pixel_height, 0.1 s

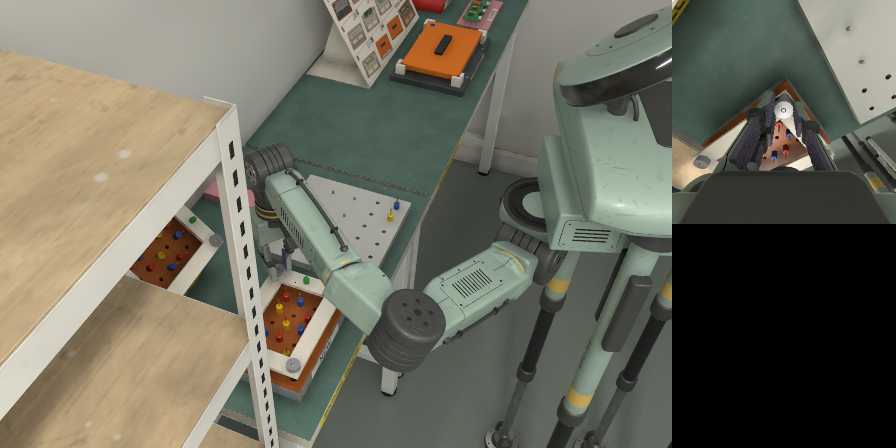R -115 1014 909, 0 100 0, 87 0 49, 22. Base. Camera 1094, 0 71 71, 100 0 0

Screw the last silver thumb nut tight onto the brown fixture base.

R277264080500555500491 B500500500
